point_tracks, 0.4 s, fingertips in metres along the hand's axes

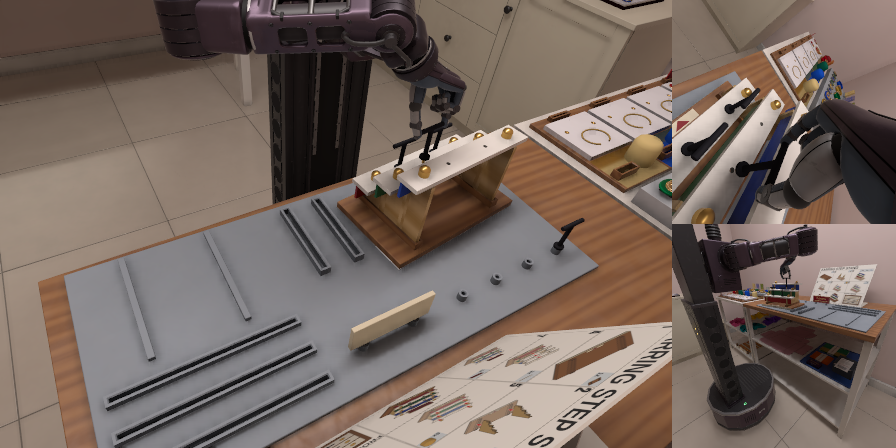R 153 -156 712, 8 81 57, 81 -39 44, 32, tips 12 9 105, 13 67 105, 5 38 53, -8 36 47, -18 35 43. Base. Camera 1399, 8 -69 -72
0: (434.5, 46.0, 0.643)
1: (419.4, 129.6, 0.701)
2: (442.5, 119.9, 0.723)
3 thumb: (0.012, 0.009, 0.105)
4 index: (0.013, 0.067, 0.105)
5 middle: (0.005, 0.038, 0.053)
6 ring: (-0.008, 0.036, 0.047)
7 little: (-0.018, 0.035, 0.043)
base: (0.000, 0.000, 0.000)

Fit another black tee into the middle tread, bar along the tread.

0: (433.4, 54.2, 0.653)
1: (420.6, 134.6, 0.713)
2: (436.8, 128.0, 0.730)
3 thumb: (0.014, 0.030, 0.101)
4 index: (0.015, 0.046, 0.101)
6 ring: (-0.008, 0.036, 0.046)
7 little: (-0.018, 0.034, 0.043)
